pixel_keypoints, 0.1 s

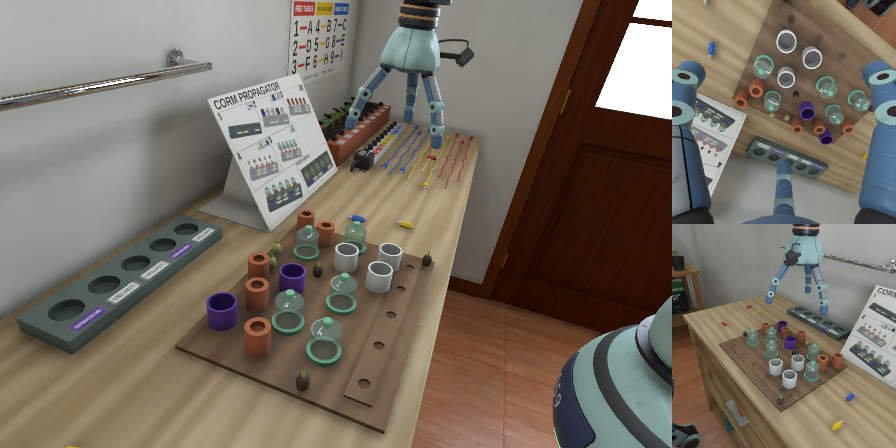R 105 -167 690, -11 86 49, -35 43 -83, 142, tips 0 -82 147, 71 41 147, -71 41 147. Base. Camera 481, 11 -86 -49

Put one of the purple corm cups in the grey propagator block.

R575237500570337490550367511t500528507i488494505m511494505 B500500500
